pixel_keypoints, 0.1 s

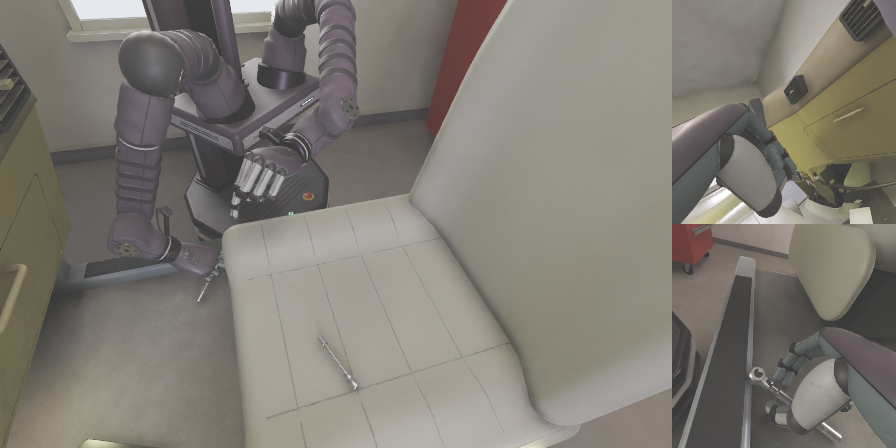R -335 112 935, 1 37 93, 98 16 -7, 24, tips 15 22 139, 23 61 141, 7 62 141, -9 32 70, -22 31 63. L -172 -20 583, -47 88 -5, 14 13 98, 0, tips 22 -47 90, 16 -43 141, 6 -35 80, -9 -32 71, -22 -32 63. Camera 820, 4 -67 -74

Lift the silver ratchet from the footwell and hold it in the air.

R369535510372553504390559508t500499500i501500500m500501500l500500500 L434391500t500500500i500500500m500500501r500500500l500500500
